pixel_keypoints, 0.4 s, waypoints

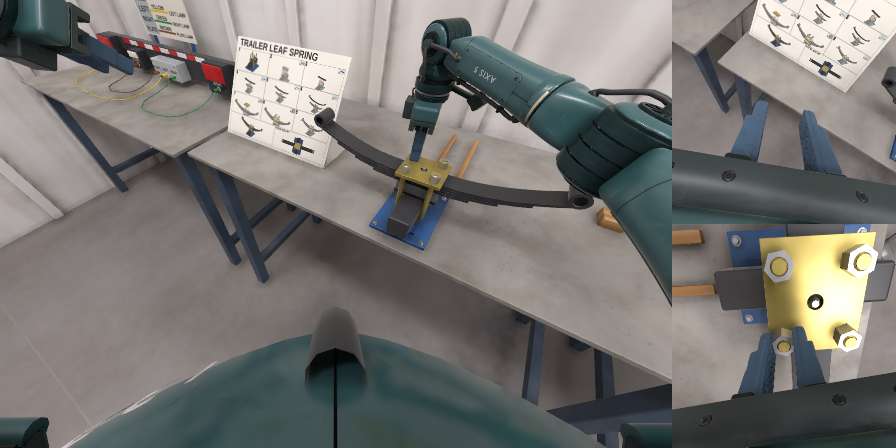R 181 -161 583, -1 69 73, -38 67 -64, 18. L -335 -239 385, 14 -11 98, 98 14 -12, 32. Base. Head 0 48. Camera 477, 0 -67 -74

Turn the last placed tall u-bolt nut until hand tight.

R593310500579389490578396510 L162174502 B500500500 E500499
